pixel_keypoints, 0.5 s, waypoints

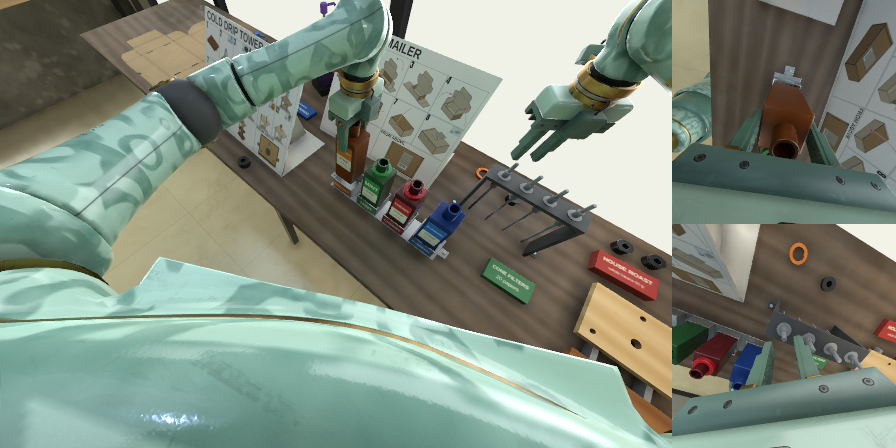R 378 -139 440, 0 43 90, 100 8 -4, 28. L 38 -199 520, -1 43 90, 67 -67 33, 58. Base. Camera 568, 0 -43 -90

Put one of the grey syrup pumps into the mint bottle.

R745317527673397521698400521 L520302514524363508505387514 B500500500
